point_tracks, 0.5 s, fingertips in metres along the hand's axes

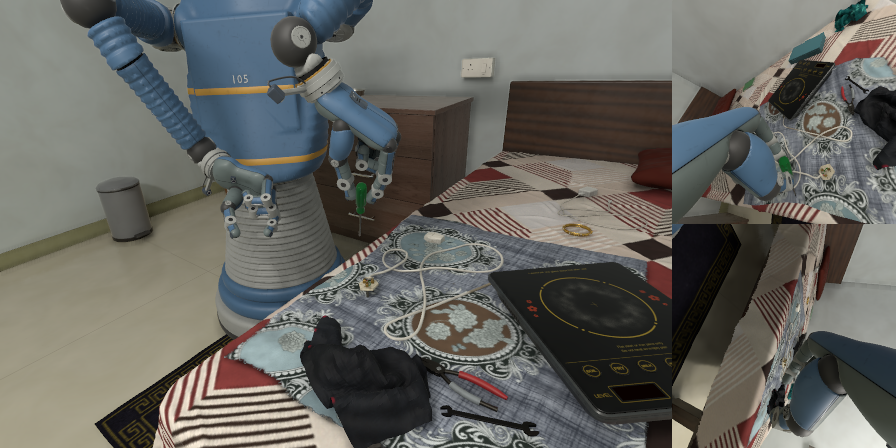R -215 14 986, 13 78 -61, 99 -4 16, 33, tips 27 34 198, 27 116 200, 11 70 120, -19 65 107. L 54 -69 812, -2 79 61, -98 -13 12, 4, tips 26 -54 198, 29 -96 201, 11 -71 102, -19 -68 91. Camera 518, -6 -91 -41
0: (251.3, 194.0, 1.060)
1: (240.4, 228.7, 0.982)
2: (261.6, 227.9, 0.990)
3 thumb: (0.027, 0.034, 0.198)
4 index: (0.027, 0.116, 0.200)
5 middle: (0.011, 0.070, 0.120)
6 ring: (-0.019, 0.065, 0.107)
10: (364.8, 137.9, 0.738)
11: (355.2, 189.8, 0.813)
12: (366.4, 191.1, 0.810)
13 thumb: (0.026, -0.054, 0.198)
14 index: (0.029, -0.096, 0.201)
15 middle: (0.011, -0.071, 0.102)
16 ring: (-0.019, -0.068, 0.091)

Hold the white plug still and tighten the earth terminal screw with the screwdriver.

0: (303.4, 193.4, 1.056)
1: (296.5, 228.4, 0.979)
2: (317.4, 227.3, 0.986)
4 index: (0.027, 0.116, 0.199)
10: (370.7, 126.7, 0.764)
11: (359.0, 183.9, 0.811)
12: (368.0, 184.0, 0.816)
13 thumb: (0.027, -0.065, 0.195)
14 index: (0.031, -0.083, 0.197)
